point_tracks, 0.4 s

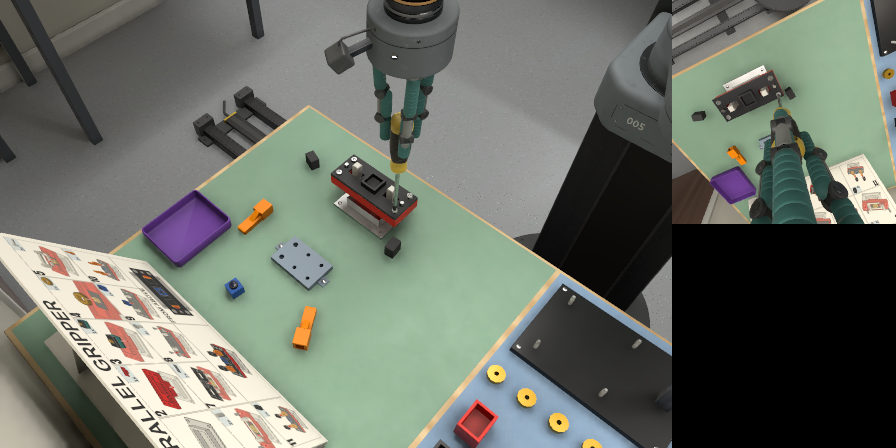R 89 -120 778, 3 58 82, 90 34 -27, 31. Base. Camera 809, -3 -57 -82
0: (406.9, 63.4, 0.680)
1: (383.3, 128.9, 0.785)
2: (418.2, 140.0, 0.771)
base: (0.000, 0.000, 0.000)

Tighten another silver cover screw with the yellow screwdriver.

0: (406.4, 65.2, 0.683)
1: (390.3, 127.2, 0.791)
2: (411.6, 144.1, 0.771)
